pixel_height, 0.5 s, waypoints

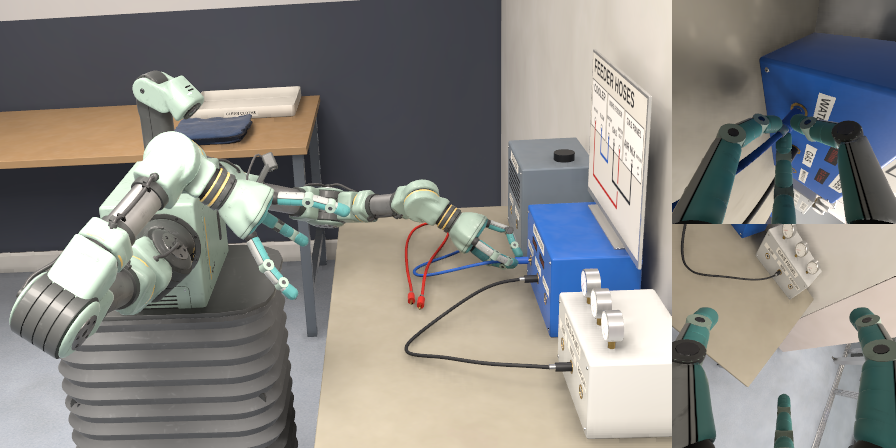R -73 529 1276, 78 62 4, 23 -23 -95, 142, tips 0 -82 147, 71 41 147, -71 41 147. L 335 818 1828, 80 52 -31, 60 -66 45, 9, tips 0 17 145, 10 -5 146, -8 -5 145. Base. Camera 880, -2 36 93, 100 6 0

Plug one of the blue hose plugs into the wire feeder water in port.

R309246350m500500500 L520258062500500500499t500483491i474514481m524514482 B500500500
